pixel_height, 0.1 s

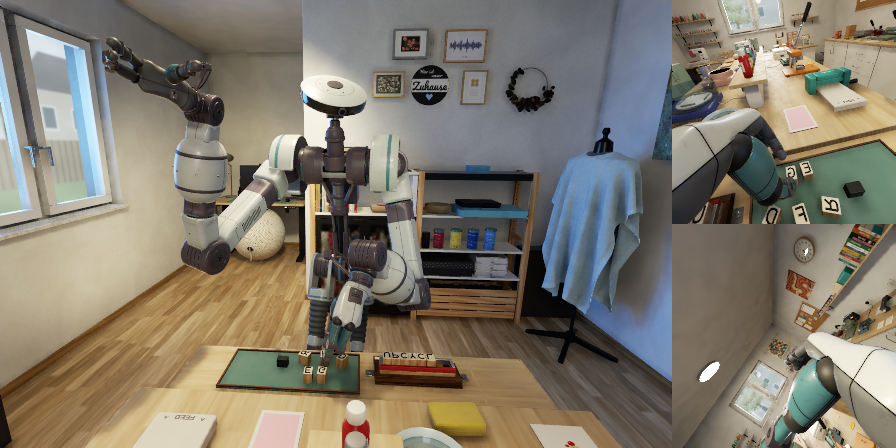R -354 -165 724, 47 -16 -87, -88 -12 -46, 119, tips 21 -14 152, 30 130 154, 6 130 155. L -17 476 732, -38 92 -1, -3 -1 100, 18, tips 21 -31 153, 23 -85 155, 8 -54 93. Base. Camera 546, 0 22 97, 100 -1 0

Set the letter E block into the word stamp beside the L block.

R156058710500500500500t500500500i500500500m500500500 L318352055500500510499t500500500i500500500m500500500 B500500500
